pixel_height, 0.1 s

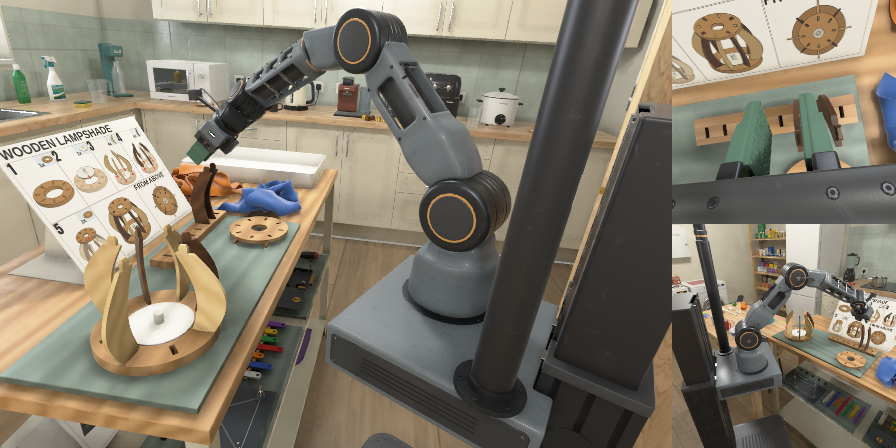R -316 250 932, -68 73 11, 16 0 99, 26. Base. Camera 466, 2 41 91, 100 -6 0

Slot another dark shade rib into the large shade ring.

R199165185499498495500
